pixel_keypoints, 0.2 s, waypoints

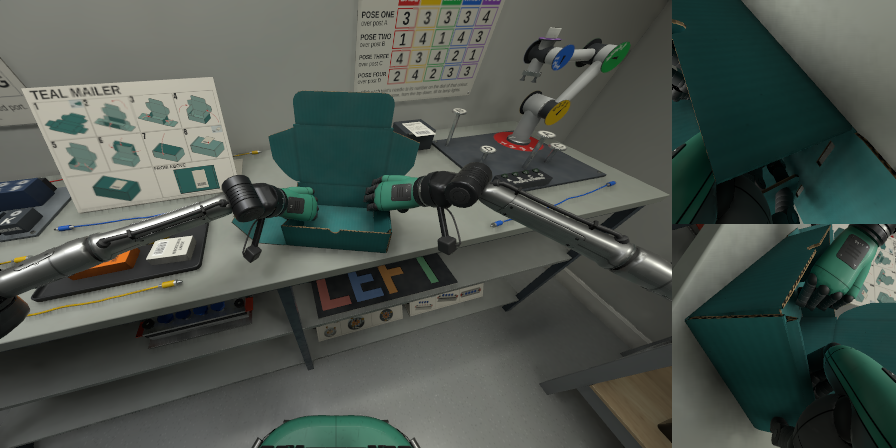R 123 -43 565, 6 7 100, -100 -7 6, 16, tips 13 37 121, 21 69 124, 4 66 123, -12 72 122, -28 74 109. L -96 -36 596, -19 -10 98, -97 -10 -20, 0, tips 17 -36 106, 19 -51 109, 6 -47 63, -11 -44 55, -22 -42 51. Base. Head 0 36. Camera 415, 0 -70 -71

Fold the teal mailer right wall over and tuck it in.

R557468515550478513543477511t504521492i500488497m501494500r500496500l500495500 L466484509460481508468482508t503481486i502512492m500502500r500501501l501500500 B500500500
